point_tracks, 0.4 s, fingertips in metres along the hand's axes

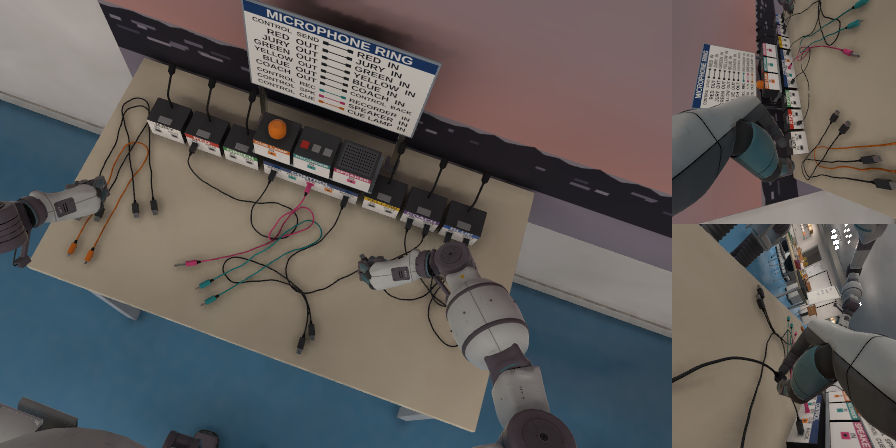R 82 103 1467, -40 -19 90, -89 29 -34, 1, tips 17 42 153, 25 72 154, 9 56 78. L -573 -89 1336, -18 -43 88, -98 16 -12, 12, tips 21 -35 154, 23 -81 155, 8 -54 93. Base. Camera 1477, 7 -34 -94
0: (390.4, 276.6, 1.360)
1: (370.9, 262.2, 1.471)
2: (363.6, 264.8, 1.464)
3 thumb: (0.017, 0.042, 0.153)
4 index: (0.025, 0.072, 0.154)
5 middle: (0.009, 0.056, 0.078)
10: (75.2, 205.8, 1.230)
11: (79.4, 185.5, 1.335)
12: (93.6, 183.5, 1.338)
13 thumb: (0.021, -0.035, 0.154)
14 index: (0.023, -0.081, 0.155)
15 middle: (0.008, -0.054, 0.093)
base: (0.000, 0.000, 0.000)

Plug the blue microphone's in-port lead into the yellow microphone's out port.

0: (387.6, 263.2, 1.373)
1: (376.2, 247.1, 1.487)
2: (368.7, 247.3, 1.482)
3 thumb: (0.022, 0.059, 0.148)
4 index: (0.027, 0.057, 0.149)
10: (75.2, 205.8, 1.231)
11: (79.4, 185.6, 1.335)
12: (93.6, 183.5, 1.339)
13 thumb: (0.021, -0.036, 0.154)
15 middle: (0.008, -0.054, 0.092)
